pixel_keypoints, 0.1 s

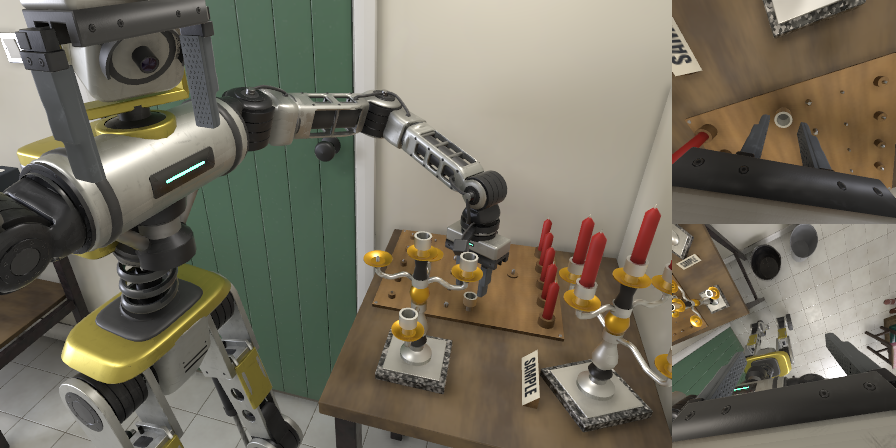R -139 -68 363, 4 87 50, -45 46 -76, 110. L 271 121 951, 3 87 50, -66 -36 67, 40. Base. Camera 648, -3 -87 -50

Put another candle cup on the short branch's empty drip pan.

R276117500 L640515503621582503646601503 B500500500
